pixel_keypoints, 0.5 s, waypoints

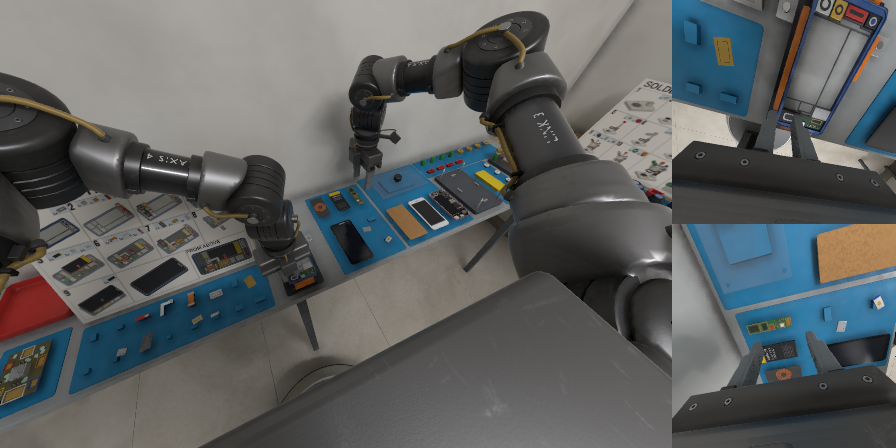R 83 -143 717, 0 64 77, 43 69 -58, 60. L -116 125 562, 0 64 77, 87 -38 32, 20. Base. Camera 563, 0 -64 -77

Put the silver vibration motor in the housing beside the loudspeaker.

R529381500519422500531443500 L401555451422582470412603448 B500500501
